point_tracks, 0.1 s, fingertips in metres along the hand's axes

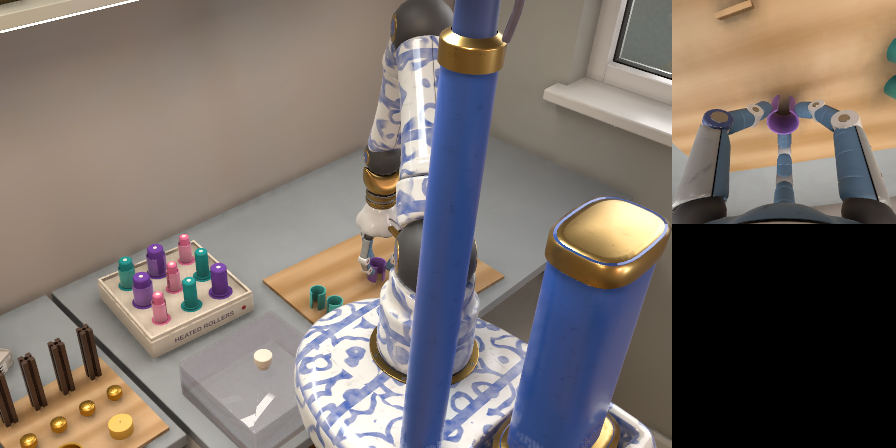R 83 80 1527, -2 82 57, -100 -6 5, 32, tips 0 -24 146, 20 11 146, -21 13 146. Base. Camera 1750, 2 -83 -56
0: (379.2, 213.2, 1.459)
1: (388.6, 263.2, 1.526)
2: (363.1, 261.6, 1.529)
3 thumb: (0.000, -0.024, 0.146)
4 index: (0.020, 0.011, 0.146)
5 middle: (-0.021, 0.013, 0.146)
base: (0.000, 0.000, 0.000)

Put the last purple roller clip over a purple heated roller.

0: (379.4, 213.0, 1.459)
1: (385.0, 262.8, 1.526)
2: (367.1, 261.7, 1.528)
3 thumb: (0.000, -0.012, 0.141)
4 index: (0.007, 0.004, 0.140)
5 middle: (-0.007, 0.003, 0.139)
